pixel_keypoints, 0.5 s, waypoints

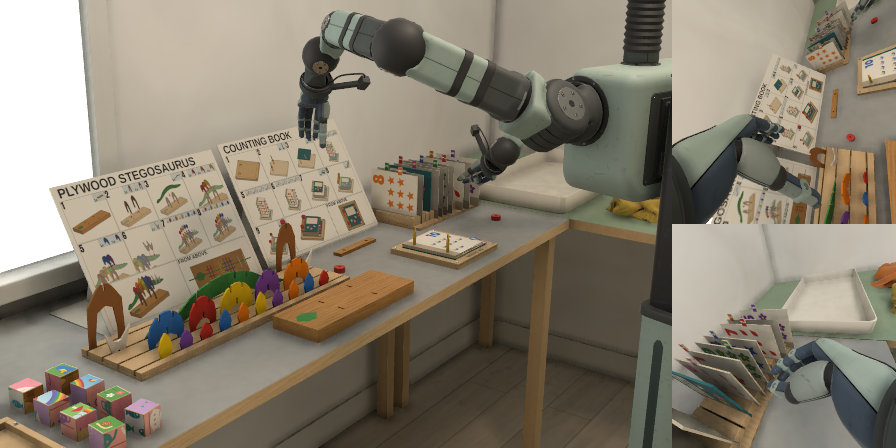R 328 -118 2302, -72 39 57, 61 -3 79, 7, tips 13 30 105, 19 50 106, 5 49 105, -8 34 55. L -37 -172 1807, 0 96 29, 22 28 -93, 81, tips 13 10 103, 18 -89 104, 3 -89 105, -11 -90 102. Base. Camera 694, 0 -96 -30

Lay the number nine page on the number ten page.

R659395512619423516626419518t500500500i500500500r500501499 L480282500 B500500500
